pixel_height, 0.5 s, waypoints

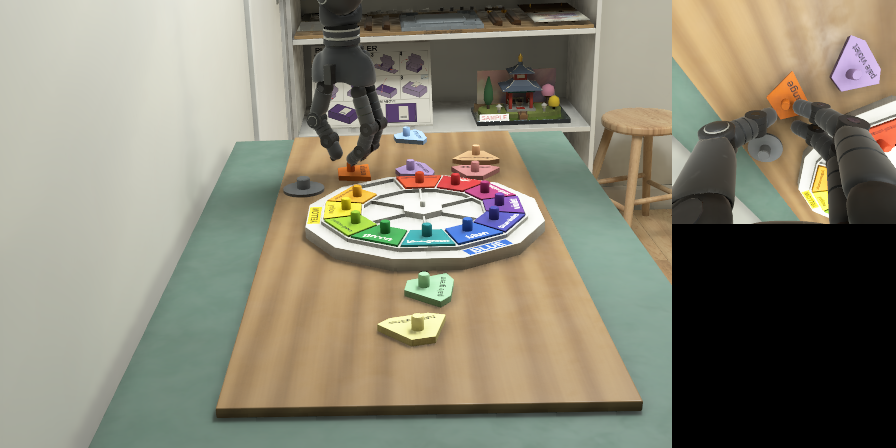R -3 448 1503, 0 100 0, 85 0 -52, 19, tips 0 -21 177, 15 21 178, -15 21 178. Base. Camera 510, -2 36 93, 100 4 0

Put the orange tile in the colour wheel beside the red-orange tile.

R346160041500500500483t500511500i500491500m500493500 B500500500
